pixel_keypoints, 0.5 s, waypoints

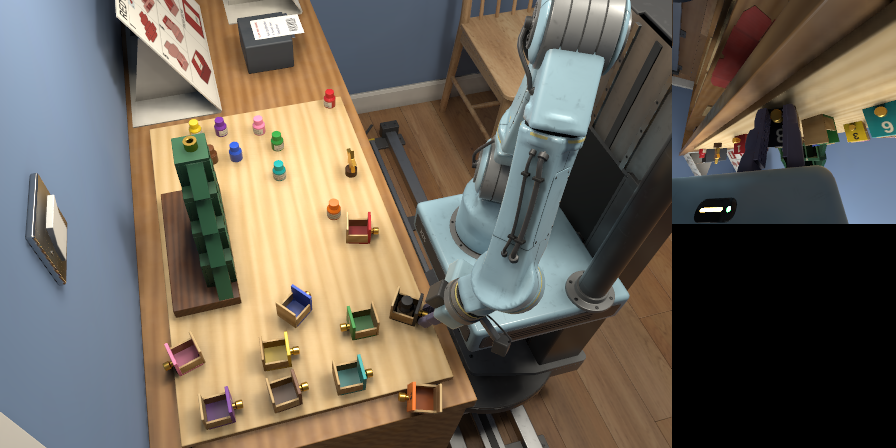R 148 153 951, -44 39 80, -37 74 -56, 16. Camera 1678, 0 -61 -79

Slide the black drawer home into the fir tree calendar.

R636606501591630497587645506
